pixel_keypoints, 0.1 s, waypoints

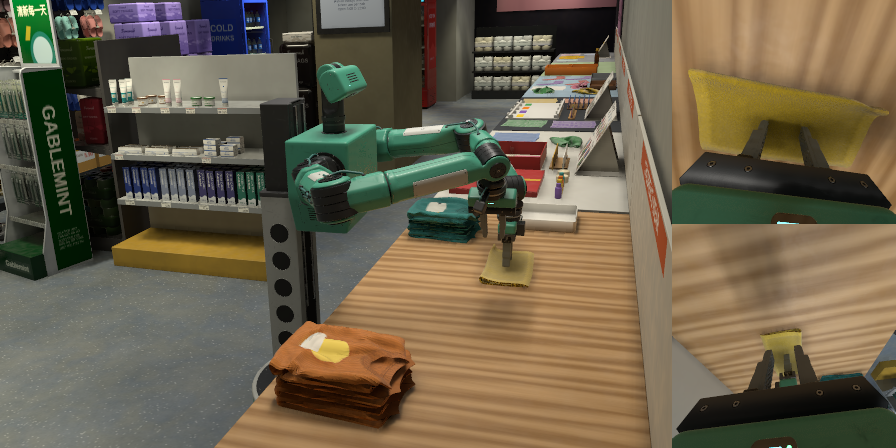R 393 20 1690, 17 79 60, -94 -5 33, 30. L 487 100 1932, 4 95 31, 33 -30 89, 46. Base. Camera 727, -5 -95 -30

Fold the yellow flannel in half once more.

R654451500666510500645509500 L670496502670550502668562502 B500500500
